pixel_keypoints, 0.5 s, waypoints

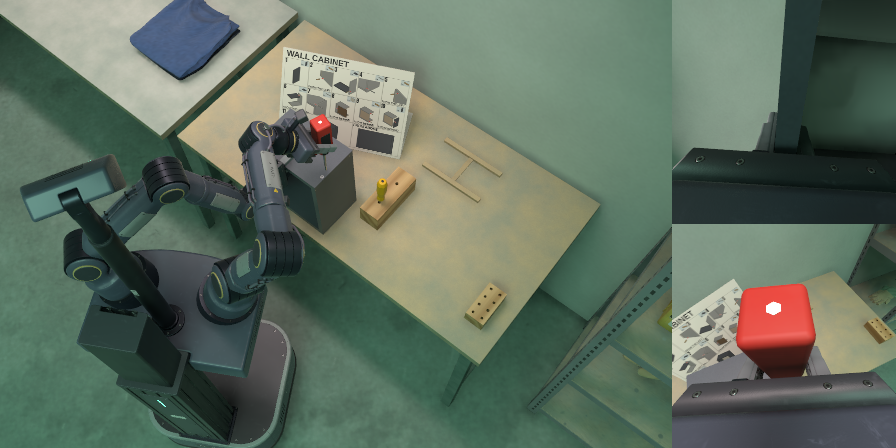R -24 -211 1737, 71 -8 70, 50 76 -42, 42. L -110 -203 1954, 66 -68 32, 7 47 88, 16. Base. Camera 1924, -4 -45 -89

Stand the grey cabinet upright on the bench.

R453374500484363499495385501 L408403507438364503435358511 B500500500
